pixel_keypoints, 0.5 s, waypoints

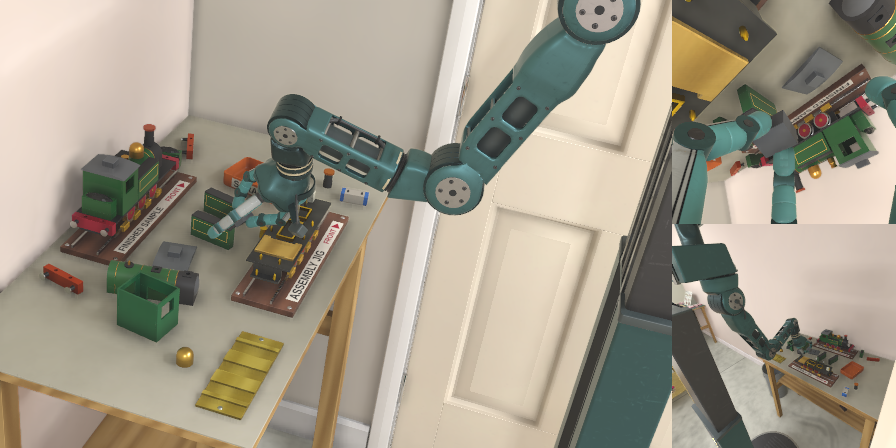R -159 -17 1698, -63 45 63, -76 -52 -39, 61, tips 0 -20 153, 66 38 152, -17 10 154. Base. Camera 1013, 12 -84 -52

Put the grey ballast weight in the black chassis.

R458415511433477511418425534t500511495i500500500m514492493 B500500500
